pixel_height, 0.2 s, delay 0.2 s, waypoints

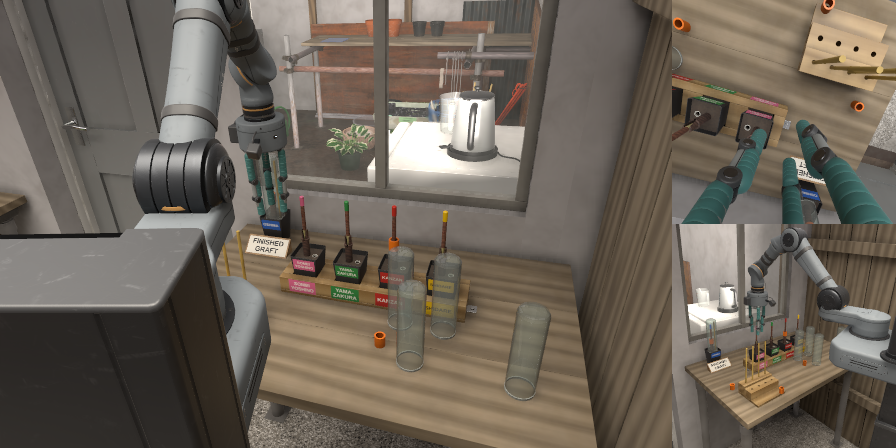R -169 470 953, 0 100 0, -77 1 -64, 41. Base. Camera 723, -3 48 87, 100 5 0

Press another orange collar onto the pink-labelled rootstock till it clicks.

R227218214500524500500 B500500500
